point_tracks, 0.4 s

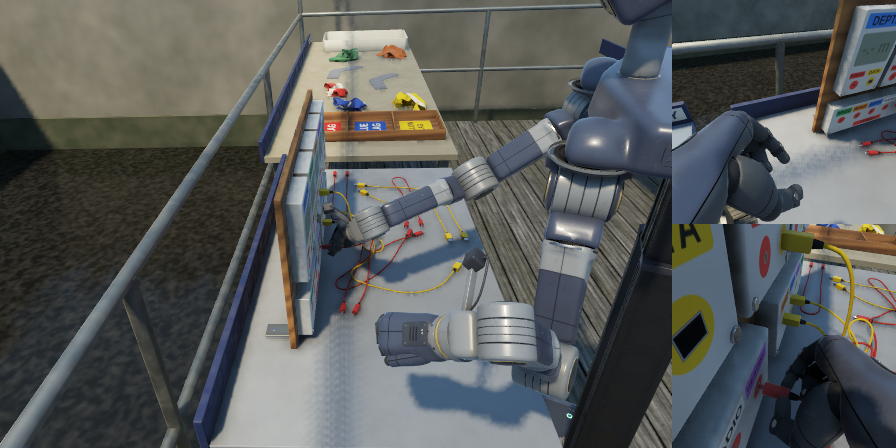R -17 71 1302, -49 69 53, 12 -55 82, 1, tips 17 35 106, 18 57 108, 6 45 63, -10 43 56, -22 42 51. L 107 181 775, 7 34 94, 99 6 -10, 15, tips 15 -26 124, 15 -68 126, 7 -43 74, -10 -40 66, -22 -39 59. Base. Camera 809, -3 -85 -53
0: (350.9, 218.3, 1.238)
1: (328.3, 251.0, 1.293)
2: (329.3, 246.4, 1.310)
3: (0.017, 0.035, 0.106)
4: (0.018, 0.057, 0.108)
5: (0.006, 0.045, 0.063)
6: (-0.010, 0.043, 0.056)
7: (-0.022, 0.042, 0.051)
10: (405.0, 322.8, 0.662)
11: (410.7, 334.4, 0.773)
12: (389.5, 332.7, 0.776)
13: (0.015, -0.026, 0.124)
14: (0.015, -0.068, 0.126)
15: (0.007, -0.043, 0.074)
16: (-0.010, -0.040, 0.066)
17: (-0.022, -0.039, 0.059)
base: (0.000, 0.000, 0.000)

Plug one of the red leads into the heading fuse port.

0: (347.0, 217.6, 1.232)
1: (324.2, 250.1, 1.288)
2: (325.2, 245.7, 1.305)
3: (0.022, 0.061, 0.088)
4: (0.025, 0.031, 0.087)
6: (-0.011, 0.043, 0.056)
7: (-0.022, 0.042, 0.050)
10: (405.2, 322.6, 0.662)
11: (411.0, 334.3, 0.773)
12: (389.6, 332.5, 0.776)
13: (0.015, -0.026, 0.125)
14: (0.015, -0.067, 0.126)
17: (-0.021, -0.040, 0.058)
